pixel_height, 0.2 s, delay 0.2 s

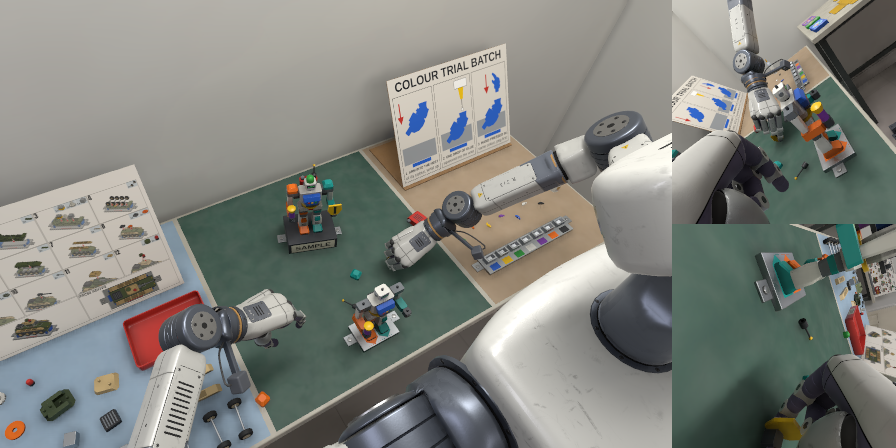R 193 945 625, -34 89 31, -69 -1 -72, 7, tips 15 29 124, 17 58 125, 6 43 70, -9 40 61, -21 39 55. L -53 808 365, 21 97 15, -79 26 -56, 25, tips 14 -19 124, 15 -75 125, 6 -43 74, -10 -40 66, -21 -39 59. Base. Camera 960, 4 79 61, 100 -5 0

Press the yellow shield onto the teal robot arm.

R395256034500499500493t502514496i502484494m500500495r500500497l500501497 L285332153500500500499t500500500i500500500m500500500r500500500l500500500 B500500500
